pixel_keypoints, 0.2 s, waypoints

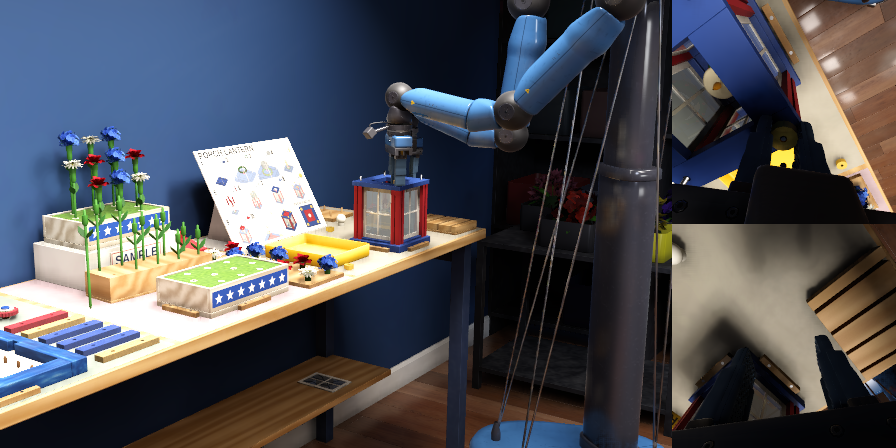R 199 -140 2723, -6 97 24, 93 -3 38, 55. L 167 -117 2447, 0 98 20, 22 20 -95, 23. Base. Camera 1425, 0 -98 -21

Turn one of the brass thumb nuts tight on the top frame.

R555379499541438498562437500 L562354493565424491559420495 B500500500
